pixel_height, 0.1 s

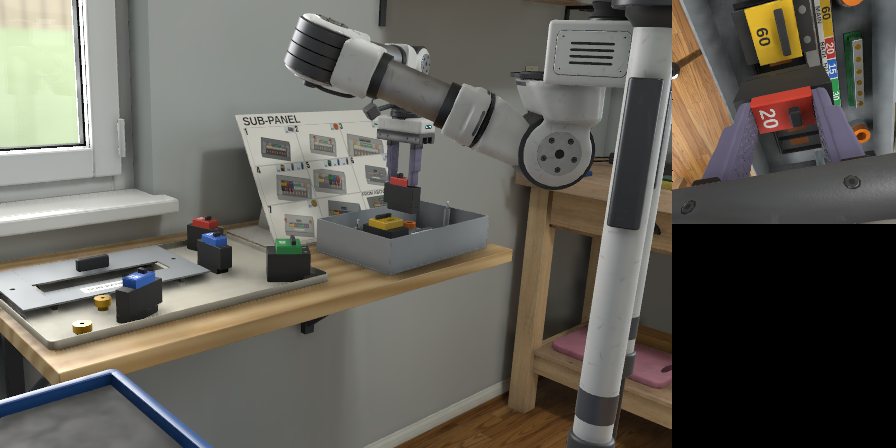R 142 243 1367, 0 100 -1, -70 1 72, 43. Base. Camera 407, 1 24 97, 100 -4 0

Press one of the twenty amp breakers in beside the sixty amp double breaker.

R401184148500500500490 B500500500
